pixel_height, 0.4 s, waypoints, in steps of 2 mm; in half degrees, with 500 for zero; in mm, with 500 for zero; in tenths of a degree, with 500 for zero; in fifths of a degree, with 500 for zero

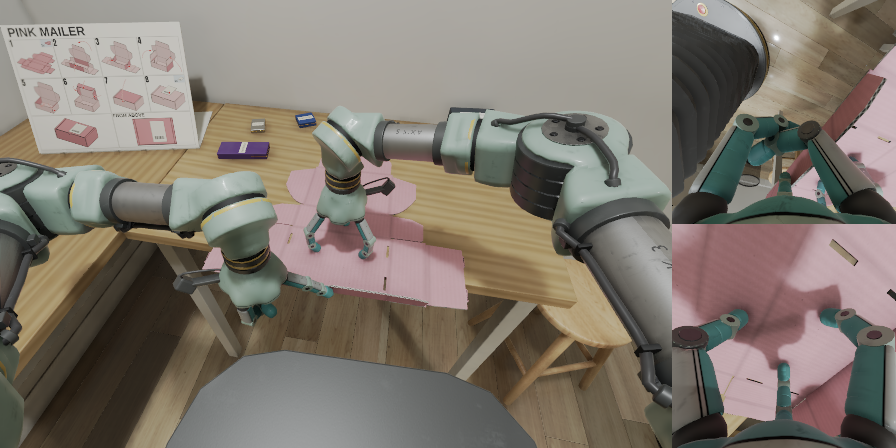R 11 521 422, 0 100 -1, -18 -1 -98, 88, tips 0 -52 146, 46 25 146, -45 26 146. L -120 503 255, -3 100 -1, -70 -1 71, 86, tips 0 -29 101, -12 8 121, -96 -54 129. Base. Head 8 48. Camera 1338, 0 75 67, 100 0 0

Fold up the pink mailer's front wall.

R341241406500500500501t500500500i499500500m500500501 L275275425494487518500t500501501i498500498m499499498 B500500500 E504499
